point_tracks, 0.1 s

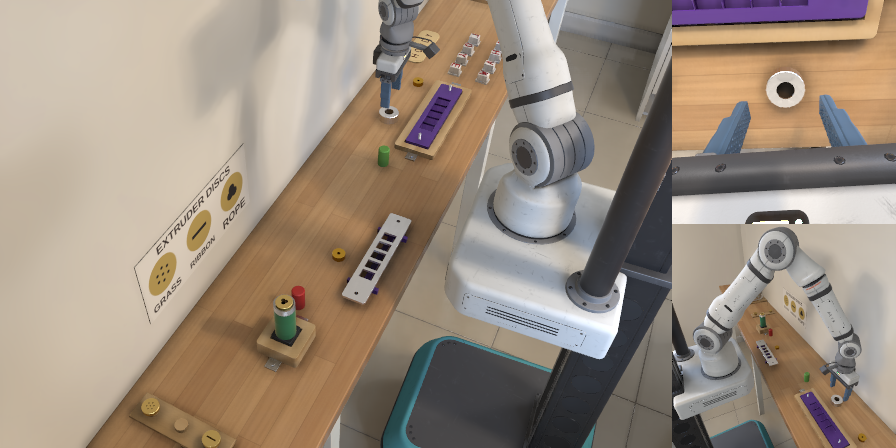R 128 -306 1707, -2 69 73, -38 67 -64, 68. Base. Camera 1102, 2 -69 -73
0: (393.7, 48.1, 1.619)
1: (396.0, 82.1, 1.735)
2: (383.5, 102.8, 1.679)
base: (0.000, 0.000, 0.000)

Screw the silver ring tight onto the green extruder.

0: (393.5, 51.1, 1.624)
1: (395.0, 86.1, 1.736)
2: (384.1, 104.2, 1.687)
